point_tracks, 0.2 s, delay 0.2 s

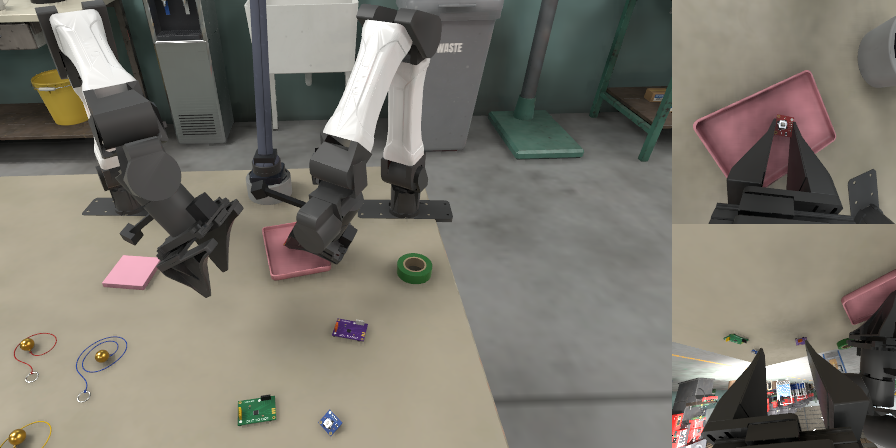R -183 80 678, 57 73 37, 26 -59 77, 53. L -84 29 870, -33 50 80, 38 -71 59, 21. Camera 564, -2 -80 -60
0: (153.3, 217.2, 0.634)
1: (199.5, 294.3, 0.650)
2: (222.4, 261.0, 0.706)
10: (308.5, 205.2, 0.773)
11: (295.6, 230.7, 0.882)
12: (286.1, 246.5, 0.858)

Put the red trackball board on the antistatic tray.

0: (153.4, 217.0, 0.635)
1: (199.5, 294.3, 0.650)
2: (222.5, 261.1, 0.706)
10: (308.4, 206.4, 0.774)
11: (294.2, 233.9, 0.880)
12: (287.0, 245.8, 0.861)
